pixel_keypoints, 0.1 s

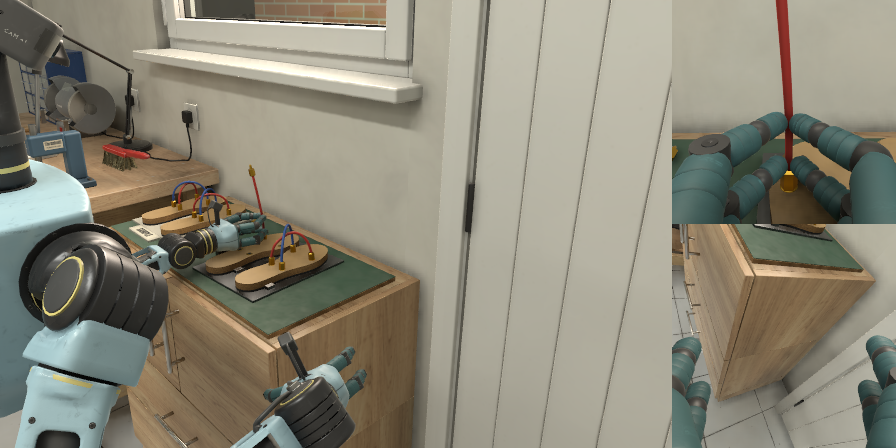R -30 235 837, -3 11 99, 89 -45 8, 112, tips 19 -66 131, 19 66 131, -19 66 131, -19 -66 131. L -189 0 1408, 75 -27 61, 67 28 -69, 0, tips 18 11 130, 19 -5 132, -19 -5 132, -19 13 132. Base. Camera 599, -1 -93 -37

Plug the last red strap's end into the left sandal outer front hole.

R479761502438769501518706502r500500500 L381523503425505505421503502t500464473i500547447m500547446r500450449 B500500500
